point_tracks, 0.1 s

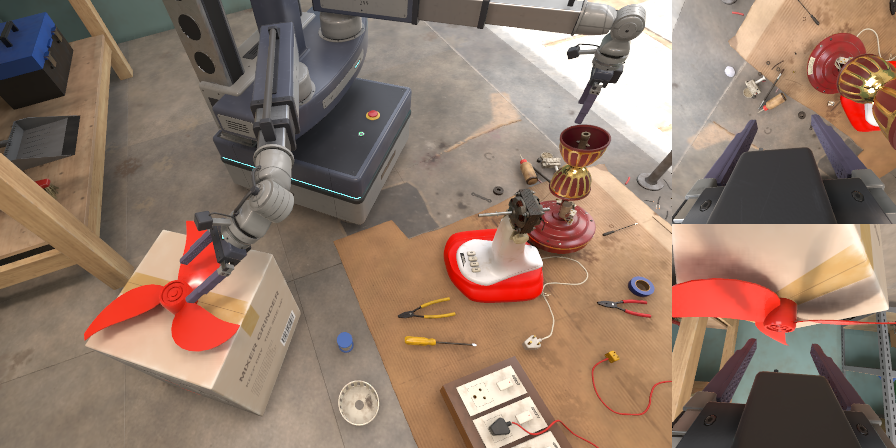R -286 105 711, -73 61 31, 37 74 -57, 80. L 695 -325 1027, 10 57 81, -44 76 -48, 80. Camera 1060, -10 -57 -81
0: (227.9, 240.2, 0.674)
1: (185.4, 256.4, 0.740)
2: (192.7, 298.3, 0.683)
10: (601.5, 69.4, 0.929)
11: (578.5, 119.3, 1.003)
12: (582.5, 97.7, 1.051)

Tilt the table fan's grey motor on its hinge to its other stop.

0: (257.8, 230.6, 0.670)
1: (209.8, 245.0, 0.732)
2: (217.2, 287.1, 0.675)
10: (601.5, 69.3, 0.930)
11: (578.5, 119.2, 1.003)
12: (582.5, 97.7, 1.051)
